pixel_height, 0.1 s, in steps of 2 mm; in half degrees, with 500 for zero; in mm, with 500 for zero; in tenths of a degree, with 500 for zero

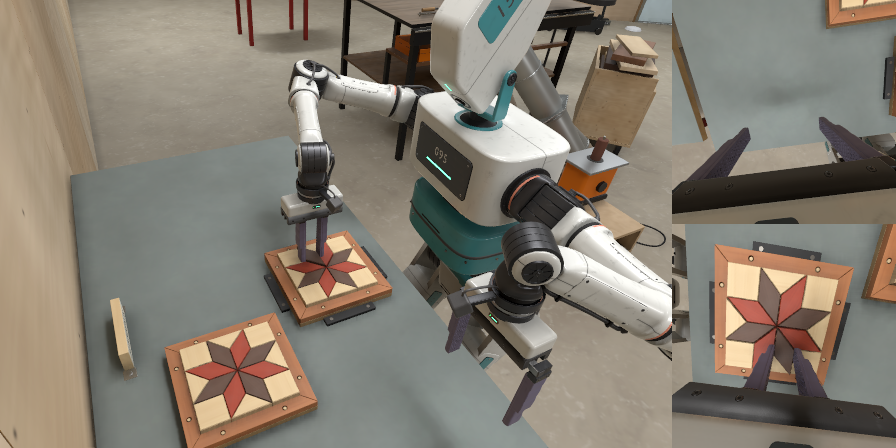R -27 748 839, -1 100 0, -90 -1 -44, 35. L 252 630 429, 0 100 0, -44 0 90, 128. Base. Camera 1657, 3 62 79, 100 -4 0

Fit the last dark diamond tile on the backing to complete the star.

R310252454500500500515 L480377513 B500500500
